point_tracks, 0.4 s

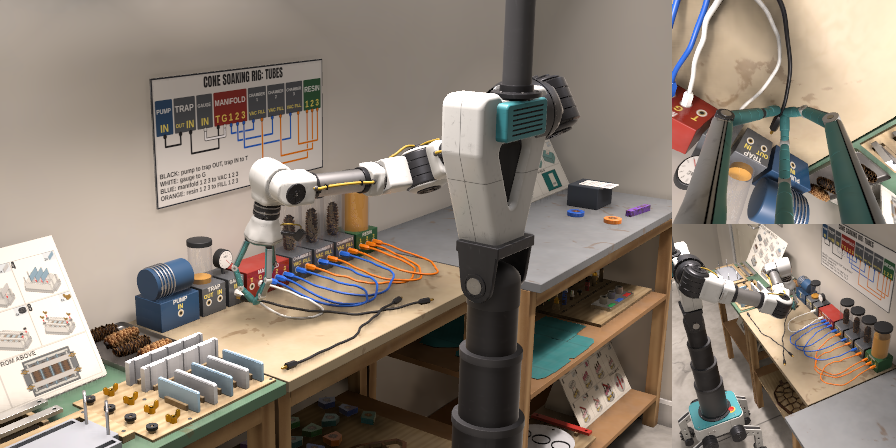R -185 170 2121, -15 93 34, -50 23 -84, 1, tips 0 -12 199, 3 2 200, -3 3 196. Base. Camera 1634, 0 -96 -26
0: (260.2, 249.5, 2.080)
1: (256.3, 296.7, 2.130)
2: (251.0, 299.4, 2.112)
3: (0.000, -0.012, 0.199)
4: (0.003, 0.002, 0.200)
5: (-0.003, 0.003, 0.196)
base: (0.000, 0.000, 0.000)

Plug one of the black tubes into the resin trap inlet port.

0: (244.3, 255.5, 2.115)
1: (244.8, 299.9, 2.175)
2: (232.3, 304.8, 2.145)
3: (0.000, 0.010, 0.191)
4: (-0.025, -0.014, 0.185)
5: (0.015, -0.009, 0.188)
